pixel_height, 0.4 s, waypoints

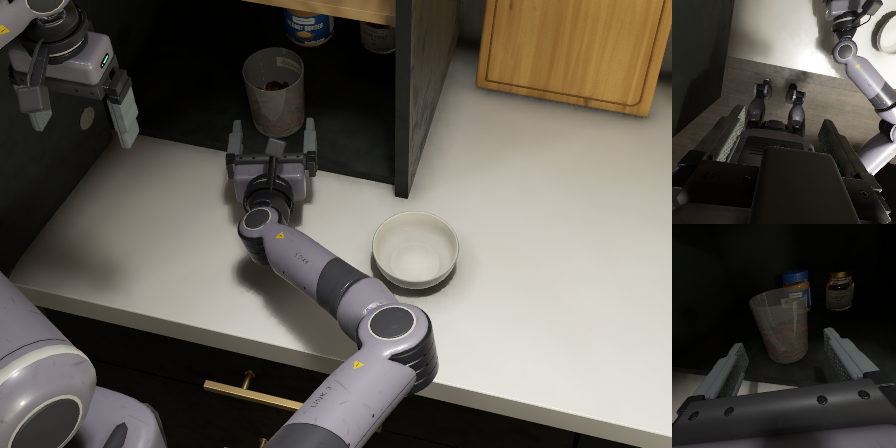R -137 1213 1069, 1 14 99, 100 -1 -1, 94. L -311 906 818, 0 100 0, 96 0 -28, 94. Camera 1286, -3 80 60, 100 4 0

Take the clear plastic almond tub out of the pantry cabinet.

R276094045499501501500 L083122381
